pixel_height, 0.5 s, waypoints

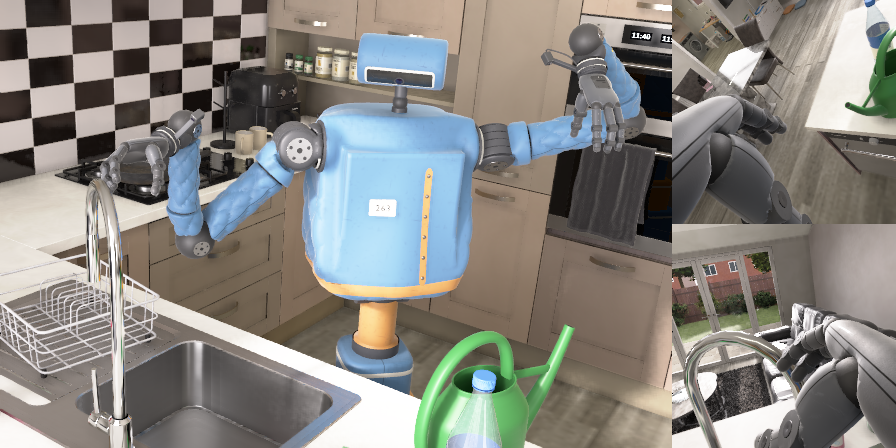R -360 480 1503, 13 59 -80, -89 -28 -35, 62, tips 16 7 123, 27 86 124, 6 86 125, -16 86 121. L 564 371 1679, 0 100 0, -22 0 97, 96, tips 17 13 122, 29 -106 123, 6 -107 125, -18 -107 121. Camera 935, 2 34 94, 100 -7 0

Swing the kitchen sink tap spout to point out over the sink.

R110215382471551470499t500500500i500500500r500500500 L587138564500500500500
